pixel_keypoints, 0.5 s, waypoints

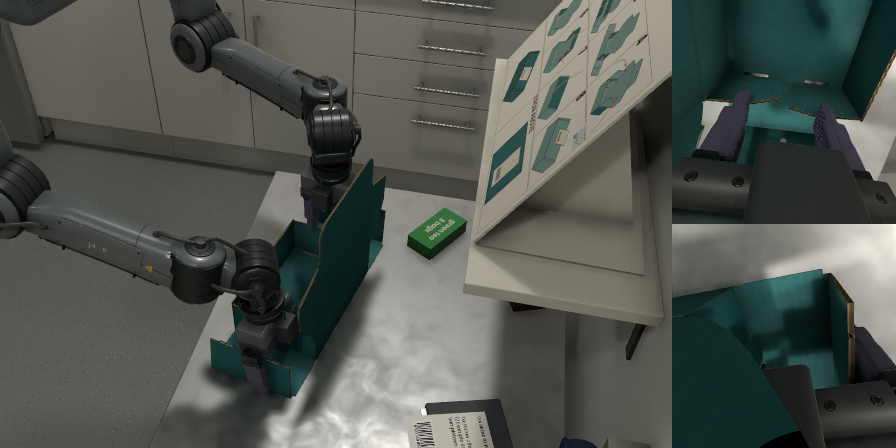R -95 219 1198, 10 74 66, -41 64 -65, 94. L -8 7 1333, 0 74 67, -89 -30 34, 64. Base. Camera 990, 1 -73 -68

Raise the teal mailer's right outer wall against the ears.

R402624465456619464426718495 L491434510469499510513522510 B500500500
